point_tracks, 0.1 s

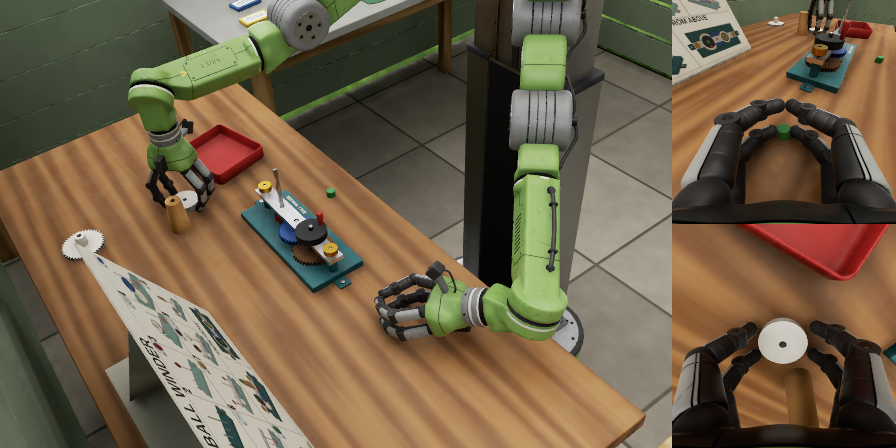R -308 -53 1477, 10 74 67, 96 11 -27, 57, tips 19 -37 146, 18 37 147, -18 37 147, -18 -37 147. L 83 134 1187, -80 6 60, 43 -63 64, 0, tips 18 9 144, 18 -7 143, -18 -15 146, -18 14 146. Base. Camera 1780, -10 -74 -67
0: (169.5, 149.8, 1.398)
1: (167.4, 195.3, 1.488)
2: (201.4, 199.1, 1.467)
3: (0.019, -0.037, 0.146)
4: (0.018, 0.037, 0.147)
5: (-0.018, 0.037, 0.147)
6: (-0.018, -0.037, 0.147)
10: (451.2, 305.7, 1.116)
11: (388.1, 300.6, 1.194)
12: (383.4, 309.2, 1.181)
13: (0.018, 0.009, 0.144)
14: (0.018, -0.007, 0.143)
15: (-0.018, -0.015, 0.146)
16: (-0.018, 0.014, 0.146)
base: (0.000, 0.000, 0.000)

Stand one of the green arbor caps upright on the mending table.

0: (169.5, 150.2, 1.398)
1: (167.3, 195.6, 1.488)
2: (201.7, 199.4, 1.468)
4: (0.018, 0.036, 0.147)
6: (-0.018, -0.036, 0.147)
10: (451.5, 306.0, 1.116)
11: (390.0, 298.0, 1.199)
12: (382.1, 312.5, 1.177)
13: (0.018, 0.019, 0.146)
14: (0.018, -0.018, 0.145)
15: (-0.018, -0.017, 0.145)
16: (-0.018, 0.016, 0.145)
